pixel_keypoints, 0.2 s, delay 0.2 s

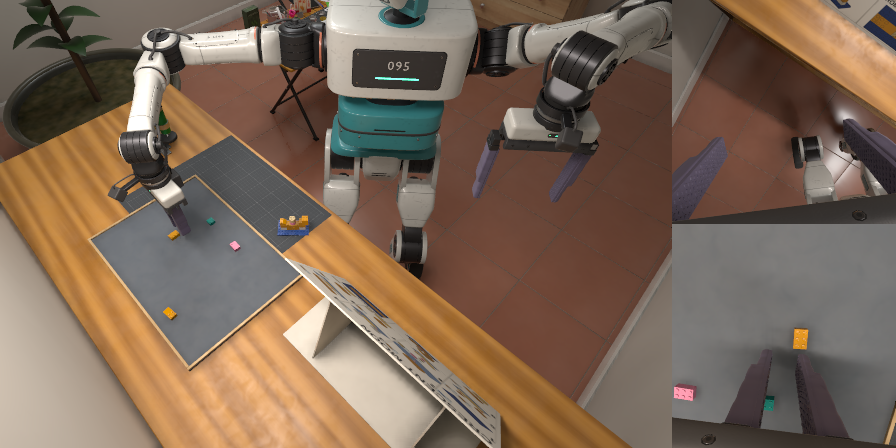R -383 3 1021, 1 60 80, -69 -57 44, 27. L 328 -60 754, 0 60 80, -100 -6 4, 128. Base. Camera 1665, 0 -60 -80

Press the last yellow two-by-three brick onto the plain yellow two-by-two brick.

R318460508341514508330498506 L704375500 B500500500
